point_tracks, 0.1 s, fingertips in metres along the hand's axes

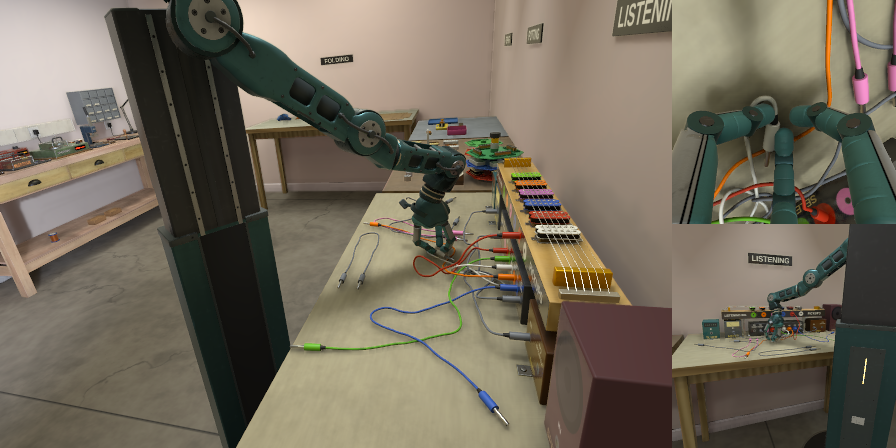R 278 62 1058, 32 80 50, 93 -36 -2, 16, tips 0 -19 151, 13 8 150, -13 7 150. Base. Camera 505, -10 -92 -38
0: (428.9, 209.5, 0.998)
1: (431.4, 248.2, 1.058)
2: (443.7, 243.5, 1.058)
3 thumb: (0.000, -0.019, 0.151)
4 index: (0.013, 0.008, 0.150)
5 middle: (-0.013, 0.007, 0.150)
base: (0.000, 0.000, 0.000)

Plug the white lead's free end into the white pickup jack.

0: (429.7, 208.9, 1.000)
1: (430.4, 247.1, 1.064)
2: (444.4, 245.2, 1.052)
4 index: (0.014, 0.008, 0.151)
5 middle: (-0.013, 0.008, 0.151)
